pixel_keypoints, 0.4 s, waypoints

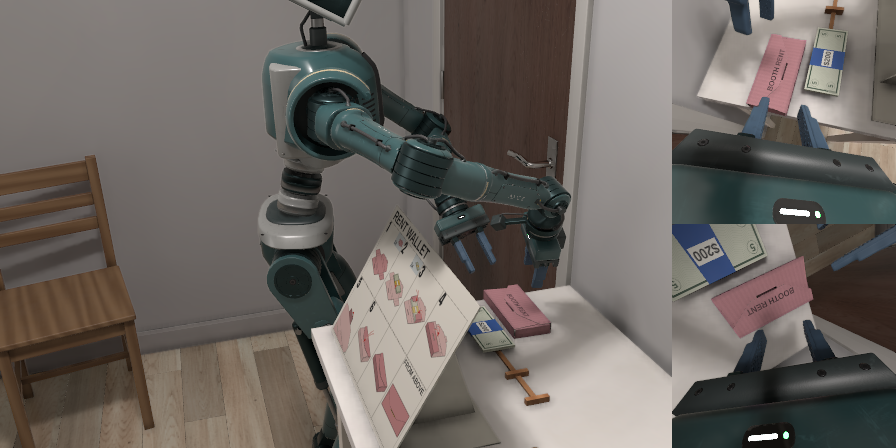R 404 96 1507, 5 70 71, -6 -71 70, 52. L 317 86 1612, 39 87 -30, -92 36 -14, 41. Base. Camera 828, -6 -91 -40

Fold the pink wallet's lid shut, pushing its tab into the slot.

R705504493702592491692534501 L614477504617560503658534506
